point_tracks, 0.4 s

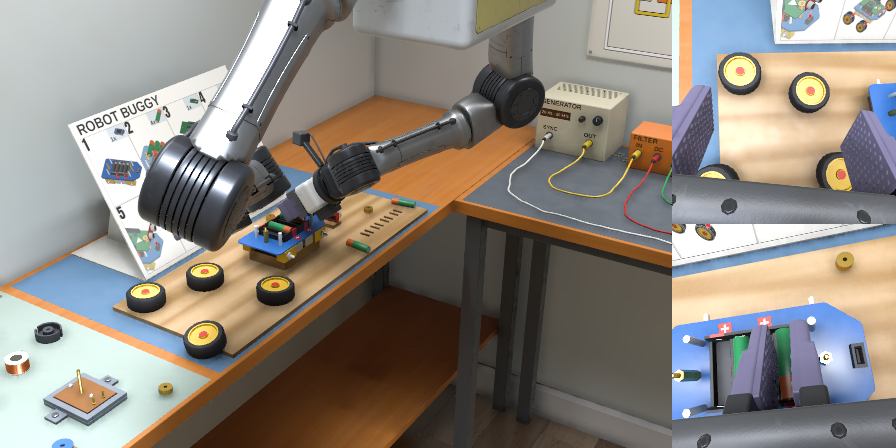R -82 -28 1722, -65 37 66, 55 -37 75, 13. L -205 -12 1464, -55 30 78, 72 -31 62, 94. Base. Camera 1672, -1 -90 -44
0: (332.8, 181.2, 1.643)
1: (285.0, 210.7, 1.710)
2: (295.5, 204.3, 1.735)
10: (239.1, 190.3, 1.370)
11: (232.0, 204.3, 1.500)
12: (173.0, 226.7, 1.429)
base: (0.000, 0.000, 0.000)

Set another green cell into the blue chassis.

0: (332.8, 181.1, 1.643)
1: (282.6, 212.1, 1.705)
2: (297.8, 202.8, 1.740)
